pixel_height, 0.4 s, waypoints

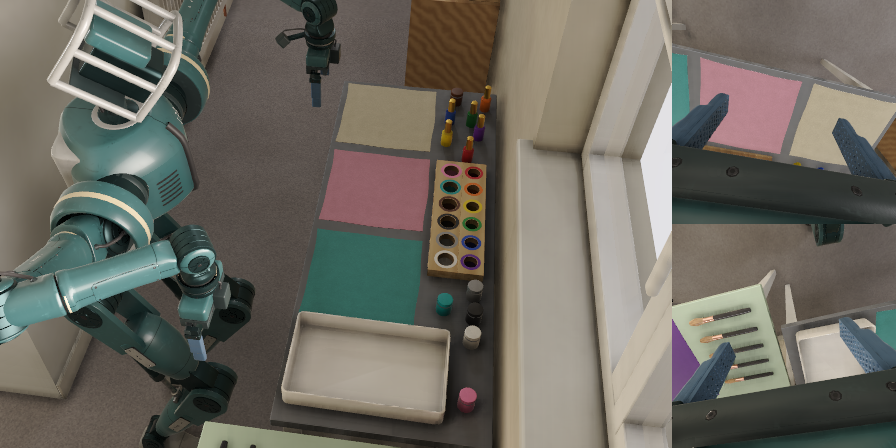R -223 1143 781, 0 100 0, 15 0 99, 110. L -35 1150 1461, 0 100 0, 15 0 99, 110. Base. Camera 1399, 0 75 67, 100 0 0

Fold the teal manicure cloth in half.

L309091222479470515500
